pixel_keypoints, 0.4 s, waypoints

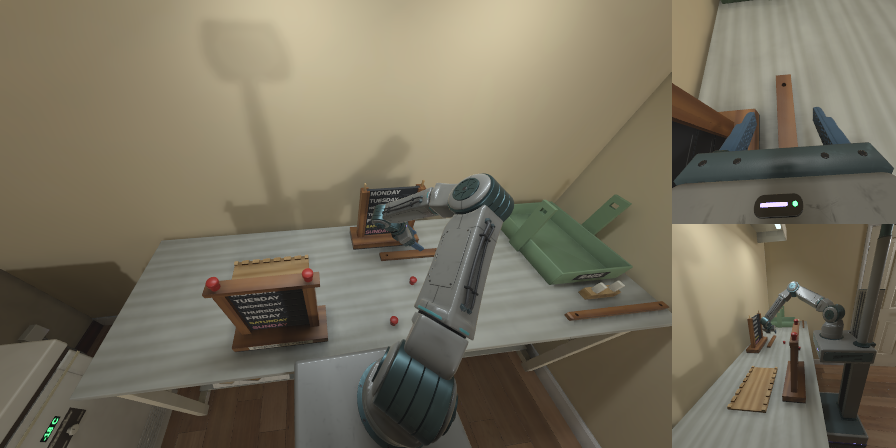R 331 67 921, 74 42 53, 10 70 -70, 76. Base. Camera 799, 0 -71 -71

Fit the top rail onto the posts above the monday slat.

R558526567570529560577555565 B500500500
